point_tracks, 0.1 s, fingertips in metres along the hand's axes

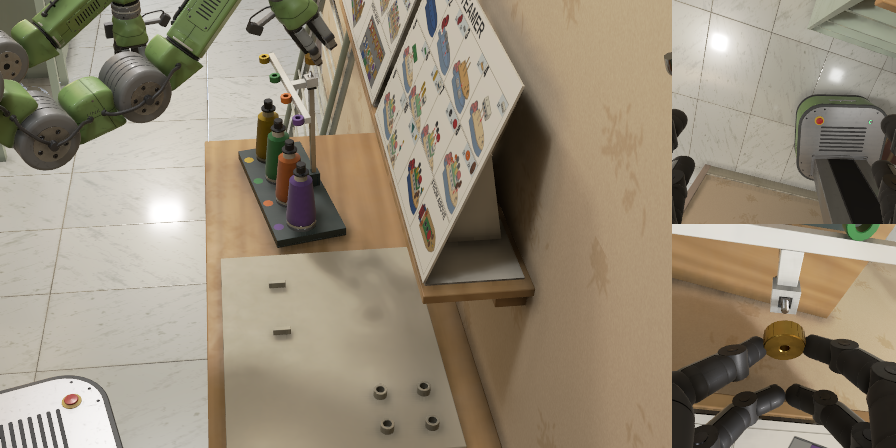R -30 -325 1756, 43 55 72, -46 -55 70, 22, tips 18 -18 146, 18 20 147, -18 8 143, -18 -7 143. L -438 -319 2060, -1 79 61, 38 57 -73, 126, tips 18 74 147, 18 -74 147, -18 -74 147, -18 74 147. Base. Camera 1144, 1 -79 -61
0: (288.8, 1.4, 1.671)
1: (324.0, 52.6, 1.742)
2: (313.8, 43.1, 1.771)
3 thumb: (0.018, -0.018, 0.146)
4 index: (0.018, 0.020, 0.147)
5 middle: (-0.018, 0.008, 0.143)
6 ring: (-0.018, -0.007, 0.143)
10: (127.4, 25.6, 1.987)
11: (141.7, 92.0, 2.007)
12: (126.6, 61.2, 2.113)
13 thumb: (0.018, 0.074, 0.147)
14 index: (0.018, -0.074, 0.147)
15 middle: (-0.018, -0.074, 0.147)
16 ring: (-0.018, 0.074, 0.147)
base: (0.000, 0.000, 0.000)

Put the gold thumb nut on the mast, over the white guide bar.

0: (288.5, 3.4, 1.673)
1: (321.9, 52.7, 1.749)
2: (315.2, 46.4, 1.769)
3 thumb: (0.018, -0.012, 0.145)
4 index: (0.020, 0.011, 0.144)
5 middle: (-0.018, 0.011, 0.144)
6 ring: (-0.018, -0.011, 0.144)
10: (127.4, 25.7, 1.986)
11: (141.8, 92.1, 2.007)
12: (126.6, 61.3, 2.113)
